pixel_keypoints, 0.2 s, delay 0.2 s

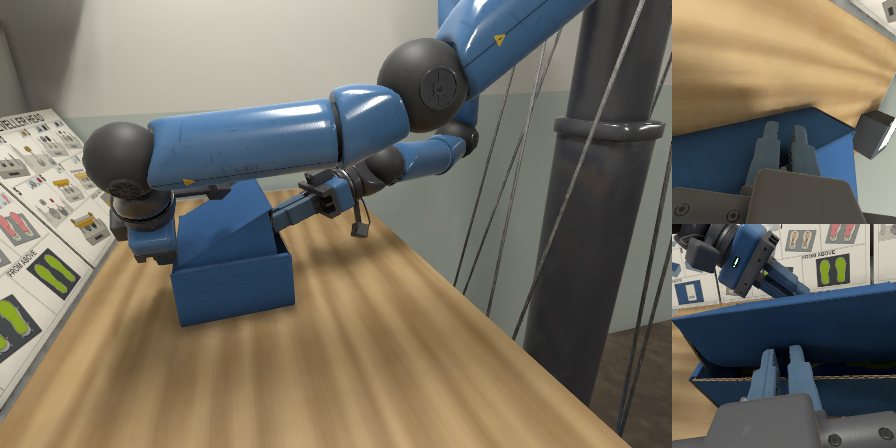R -98 -7 636, -82 45 -35, -49 -24 84, 13. L -255 41 595, -19 47 86, -25 -87 42, 13. Base. Camera 322, -3 -93 -35

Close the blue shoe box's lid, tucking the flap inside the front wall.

R500447501442499498434491504 L327409446338473451337499452 B500500500
